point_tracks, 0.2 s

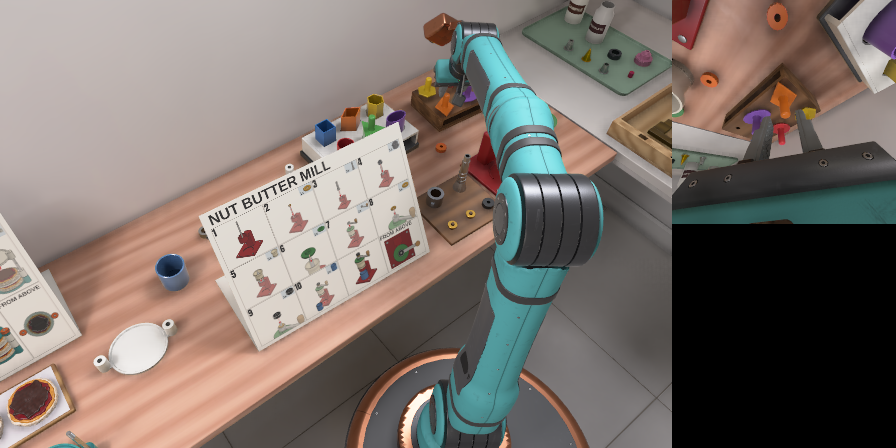R 281 -326 1356, -2 20 98, -100 3 -3, 32. Base. Camera 1006, 0 -60 -80
0: (461.6, 66.8, 1.238)
1: (460.3, 89.6, 1.356)
2: (439.0, 90.2, 1.355)
base: (0.000, 0.000, 0.000)

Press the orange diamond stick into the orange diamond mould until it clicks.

0: (458.7, 72.1, 1.261)
1: (457.5, 94.1, 1.379)
2: (436.5, 94.8, 1.377)
